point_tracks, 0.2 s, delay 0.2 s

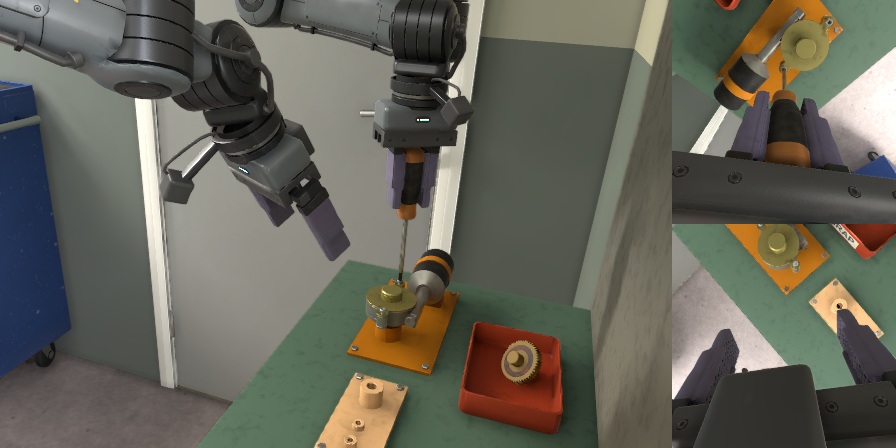R -33 3 643, 36 68 64, 62 34 -71, 94. L 95 -36 763, -4 92 40, -98 5 -21, 28. Base. Camera 461, 5 -92 -40
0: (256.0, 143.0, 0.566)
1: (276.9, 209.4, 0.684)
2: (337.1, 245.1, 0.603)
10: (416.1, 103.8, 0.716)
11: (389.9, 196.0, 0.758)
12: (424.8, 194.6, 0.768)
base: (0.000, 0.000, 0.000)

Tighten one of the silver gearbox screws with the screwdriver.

0: (255.6, 143.0, 0.566)
1: (276.6, 209.4, 0.684)
2: (336.6, 245.1, 0.603)
10: (415.9, 98.3, 0.713)
11: (402.2, 192.0, 0.754)
12: (412.6, 189.0, 0.767)
